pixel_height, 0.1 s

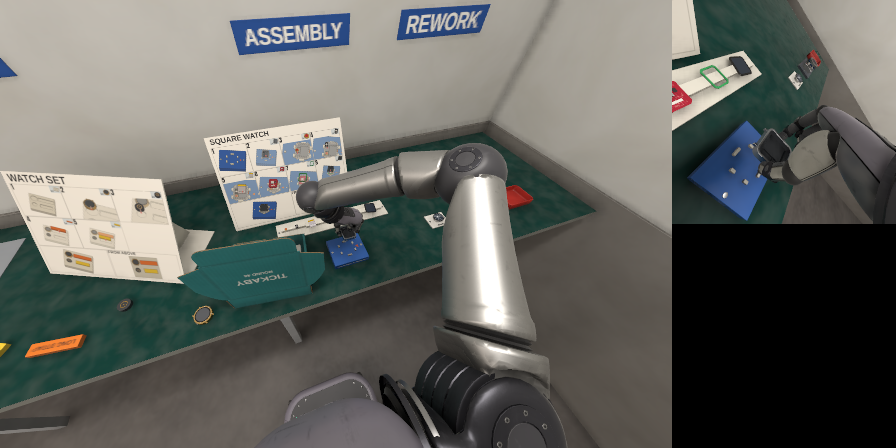R 37 519 393, 1 100 -2, 95 0 32, 23, tips 13 13 104, 13 60 106, 5 38 52, -8 36 46. Base. Head -19 51. Camera 616, 0 78 63, 100 0 0

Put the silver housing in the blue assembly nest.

R348234081500500500485t500509499i501491498m500500500r500500500 B500500500
